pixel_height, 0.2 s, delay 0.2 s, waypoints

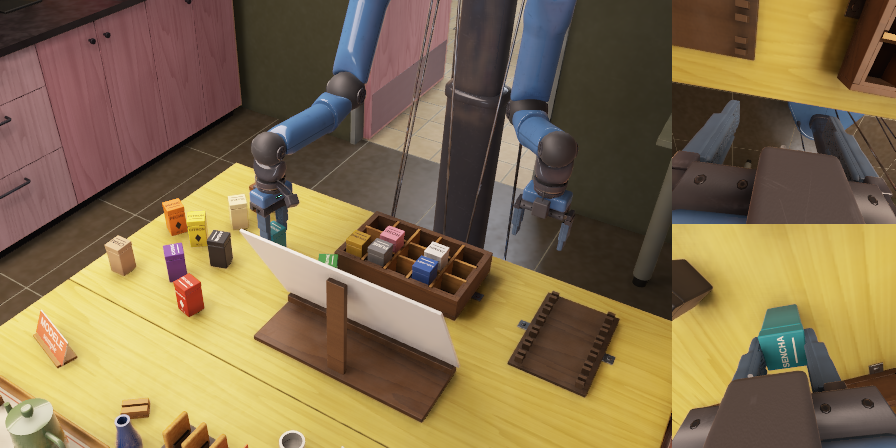R -150 999 1321, 0 100 0, 67 1 74, 43. L 456 947 1230, 0 100 0, -84 0 54, 94. Base. Camera 1074, 0 60 80, 100 0 0

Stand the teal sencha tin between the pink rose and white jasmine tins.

R272221099501501500490 L538234127499500500500 B500500500
